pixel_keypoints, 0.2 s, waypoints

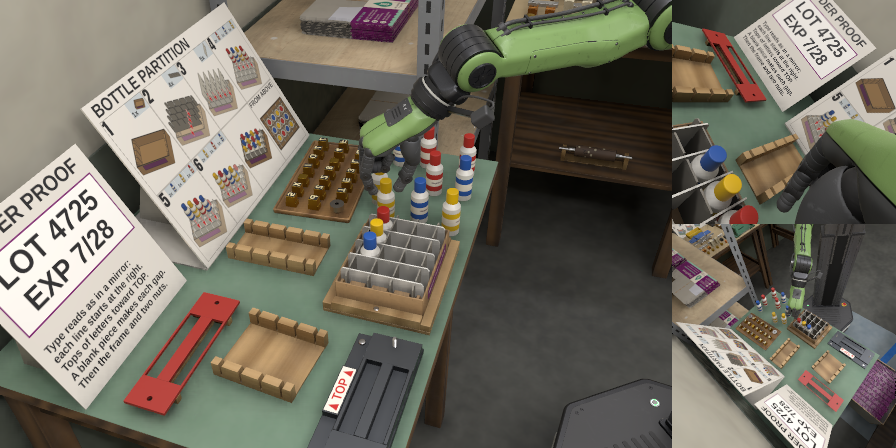R 74 -57 973, 0 71 70, -99 11 -11, 11, tips 15 28 124, 15 66 126, 6 43 73, -10 40 66. Base. Camera 688, -5 -78 -62

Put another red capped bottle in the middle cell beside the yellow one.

R563314518569408521545411521t500497500i500502500m500500501r500500499 B500500500
